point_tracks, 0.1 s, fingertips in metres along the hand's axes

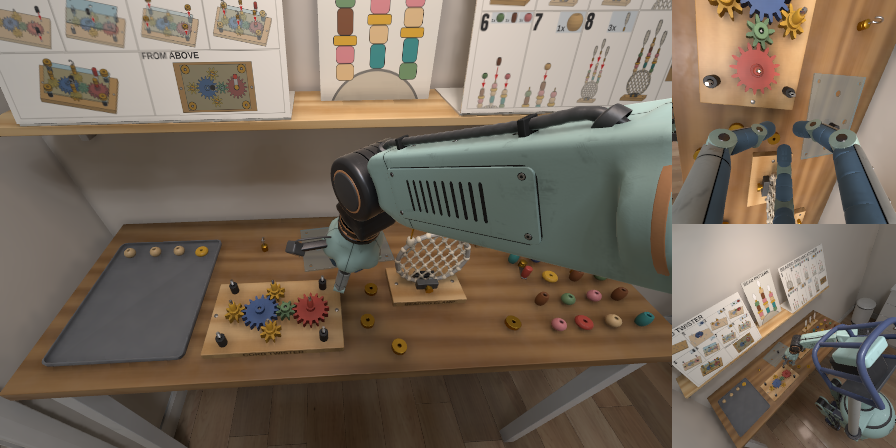R 16 82 530, -10 52 85, 28 -80 53, 24, tips 0 -20 147, 17 10 147, -17 10 146. Base. Head -3 42. Camera 518, 0 -74 -67
0: (354.3, 236.1, 0.428)
1: (340.7, 278.6, 0.518)
2: (347.1, 257.2, 0.541)
3 thumb: (0.000, -0.020, 0.147)
4 index: (0.017, 0.010, 0.147)
5 middle: (-0.017, 0.010, 0.146)
base: (0.000, 0.000, 0.000)
head: (-0.051, 0.733)

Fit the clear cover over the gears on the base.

0: (354.0, 236.1, 0.428)
1: (340.5, 278.6, 0.518)
2: (346.9, 257.3, 0.541)
4 index: (0.018, 0.010, 0.146)
base: (0.027, 0.026, 0.001)
